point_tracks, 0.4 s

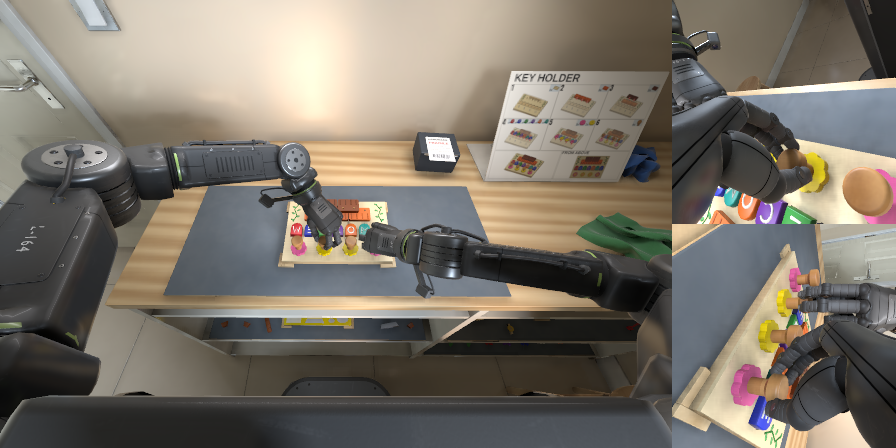R 98 44 598, 12 -2 99, -98 -15 11, 19, tips 9 23 104, 20 54 105, 5 55 104, -8 35 48, -18 35 43. L -29 39 599, 0 59 81, -76 -53 38, 17, tips 19 -25 104, 22 -53 105, 5 -54 105, -8 -34 48, -18 -34 44. Base. Head 0 54. Camera 574, 0 -59 -81
0: (379.3, 247.4, 0.479)
1: (384.8, 242.7, 0.596)
2: (368.3, 240.1, 0.601)
3: (0.009, 0.023, 0.104)
4: (0.020, 0.054, 0.105)
5: (0.005, 0.055, 0.104)
6: (-0.008, 0.035, 0.048)
7: (-0.018, 0.035, 0.043)
10: (320.7, 207.2, 0.502)
11: (317.2, 235.2, 0.606)
12: (328.7, 243.8, 0.592)
13: (0.019, -0.025, 0.104)
14: (0.022, -0.053, 0.105)
15: (0.005, -0.054, 0.105)
16: (-0.008, -0.034, 0.048)
17: (-0.018, -0.034, 0.044)
base: (0.000, 0.000, 0.000)
head: (0.001, 0.941)

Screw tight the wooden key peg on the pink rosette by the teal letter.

0: (370.4, 244.9, 0.482)
1: (381.1, 242.6, 0.595)
2: (371.6, 239.2, 0.600)
3: (0.018, 0.057, 0.088)
4: (0.018, 0.039, 0.099)
5: (0.004, 0.041, 0.099)
6: (-0.008, 0.036, 0.047)
10: (320.4, 207.0, 0.502)
11: (320.0, 236.3, 0.604)
12: (325.4, 242.5, 0.594)
13: (0.014, -0.056, 0.089)
14: (0.018, -0.036, 0.099)
15: (0.004, -0.040, 0.098)
16: (-0.008, -0.035, 0.047)
17: (-0.018, -0.035, 0.043)
